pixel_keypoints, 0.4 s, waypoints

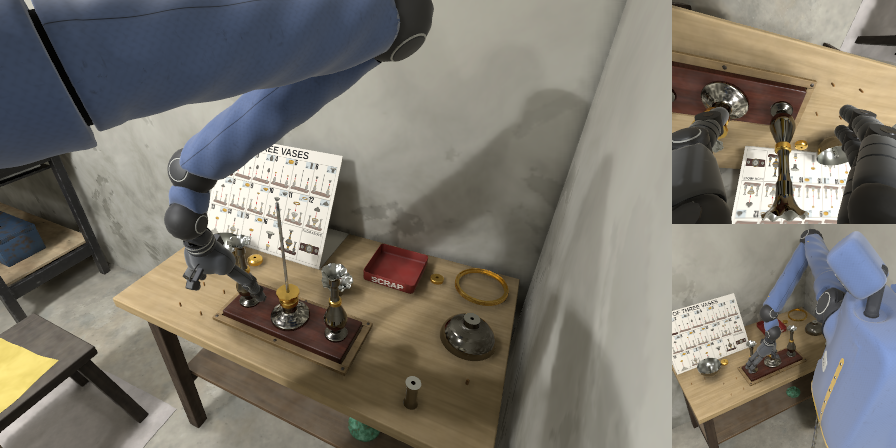R -264 154 924, 7 62 79, -95 -19 24, 147, tips 0 -86 177, 15 83 178, -15 84 178. Base. Camera 1493, -2 -84 -54

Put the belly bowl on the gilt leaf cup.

R334522591378575573331551585t500501500i500501500m500500500 B500500500
